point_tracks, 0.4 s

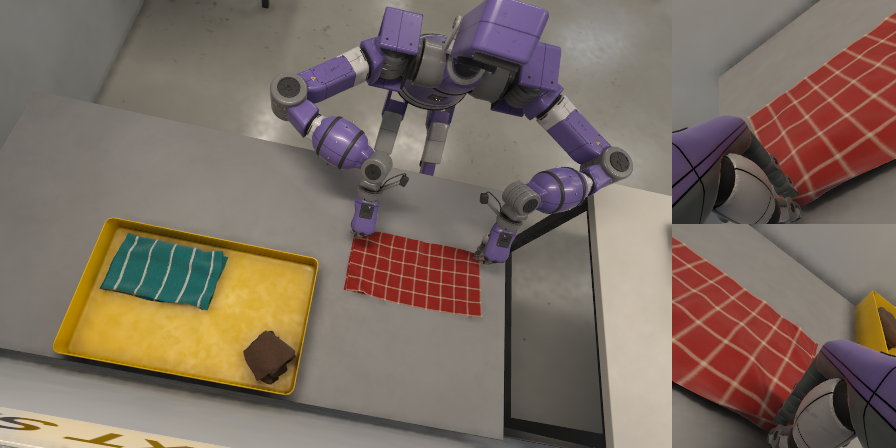R 77 20 1144, -11 32 94, -18 93 -33, 0, tips 15 40 124, 17 53 126, 6 45 64, -10 43 57. L 418 91 1160, -11 32 94, 17 -93 33, 0, tips 17 -41 125, 21 -54 126, 6 -45 64, -10 -43 57. Base. Camera 1882, 12 -36 -93
0: (369.8, 215.8, 1.031)
1: (362.2, 226.5, 1.147)
2: (361.2, 233.0, 1.141)
3: (0.015, 0.040, 0.124)
4: (0.017, 0.053, 0.126)
5: (0.006, 0.045, 0.064)
6: (-0.010, 0.043, 0.057)
10: (498.3, 242.9, 1.047)
11: (478.0, 250.8, 1.163)
12: (477.7, 257.3, 1.157)
13: (0.017, -0.041, 0.125)
14: (0.021, -0.054, 0.126)
15: (0.006, -0.045, 0.064)
16: (-0.010, -0.043, 0.057)
base: (0.000, 0.000, 0.000)

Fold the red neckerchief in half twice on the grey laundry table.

0: (369.9, 215.1, 1.031)
1: (364.0, 215.9, 1.155)
2: (360.6, 235.4, 1.140)
3: (0.015, 0.008, 0.124)
4: (0.015, 0.082, 0.126)
5: (0.006, 0.044, 0.073)
6: (-0.010, 0.041, 0.065)
10: (498.3, 242.3, 1.048)
11: (479.1, 239.6, 1.171)
12: (477.1, 259.8, 1.157)
13: (0.015, -0.009, 0.124)
14: (0.015, -0.085, 0.125)
15: (0.006, -0.044, 0.073)
16: (-0.010, -0.040, 0.066)
